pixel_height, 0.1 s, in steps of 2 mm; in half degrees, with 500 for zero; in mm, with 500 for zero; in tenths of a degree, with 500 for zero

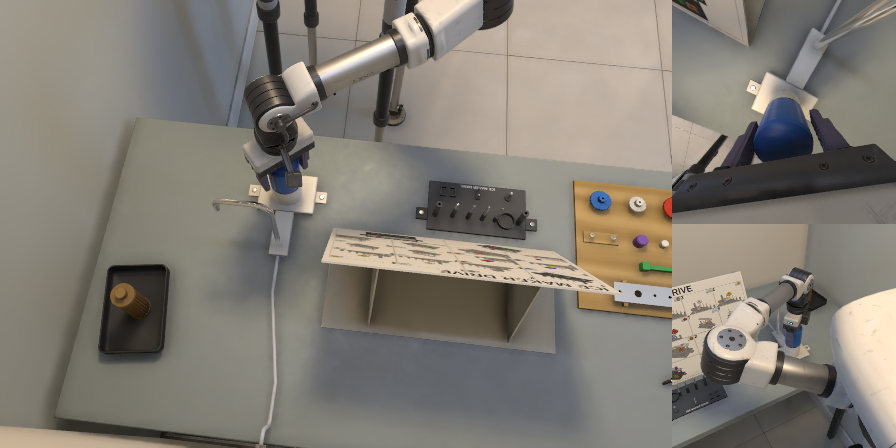R -90 953 471, 1 100 -1, -83 0 -55, 70. Base. Camera 1901, 0 93 36, 100 0 0

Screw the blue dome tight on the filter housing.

R283172474500491500460 B500500500
